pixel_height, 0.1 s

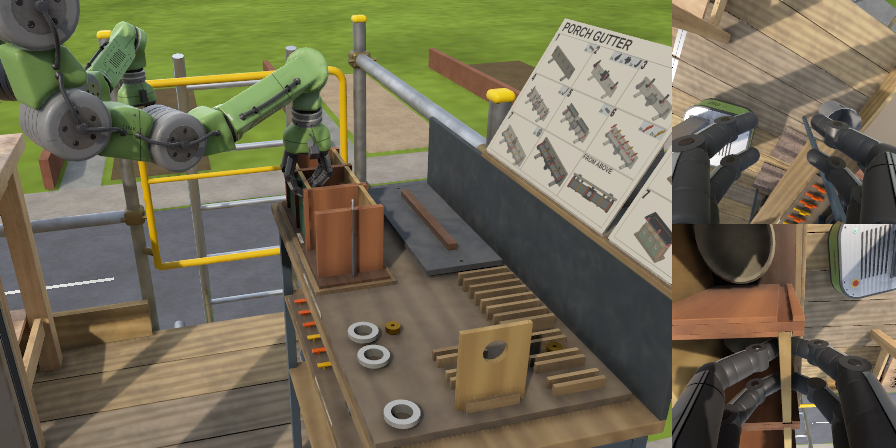R -74 532 1304, -5 99 15, -97 -1 -24, 2, tips 18 -8 145, 18 10 146, -18 10 145, -18 -8 145. L -525 551 1722, 0 100 0, 75 0 66, 46, tips 18 31 146, 18 -31 147, -18 -31 147, -18 31 147. Base. Camera 685, -1 43 90, 100 2 0

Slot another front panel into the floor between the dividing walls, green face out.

R305186153500500500498t500499500i500501500m500501500r500499500 L142136133t500500500i500500500m500500500r500500500 B500500500
